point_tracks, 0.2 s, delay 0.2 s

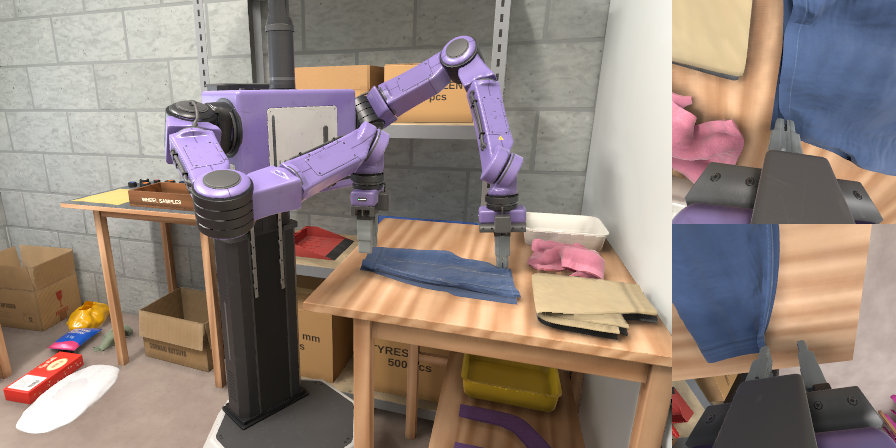R 68 42 975, 2 96 27, -29 27 -92, 38. L 373 83 1027, 10 96 25, -95 2 31, 2. Base. Camera 393, -1 -96 -28
0: (366.9, 187.4, 0.942)
1: (370.1, 238.7, 1.002)
2: (363.8, 247.1, 0.948)
10: (500.8, 207.8, 0.997)
11: (496.2, 259.8, 1.030)
12: (506.5, 259.8, 1.023)
base: (0.000, 0.000, 0.000)

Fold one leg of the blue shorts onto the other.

0: (397.5, 188.5, 0.916)
1: (403.0, 241.2, 0.973)
2: (398.4, 250.0, 0.920)
10: (501.0, 207.0, 1.000)
11: (496.8, 258.9, 1.033)
12: (506.2, 258.9, 1.027)
